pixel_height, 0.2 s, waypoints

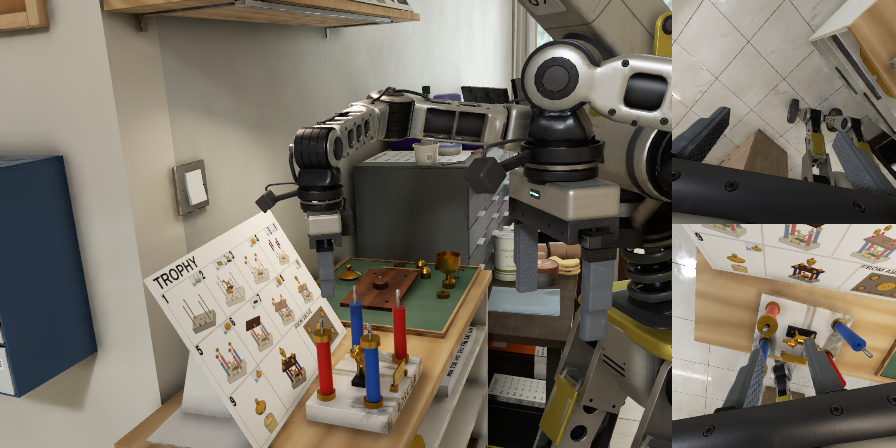R -35 323 881, -1 100 0, -8 0 100, 42. L 196 230 541, 0 100 0, -18 0 98, 110. Base. Camera 535, -2 25 97, 100 6 0

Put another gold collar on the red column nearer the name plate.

R339274207500496499500 L556299305500500500500 B500500500
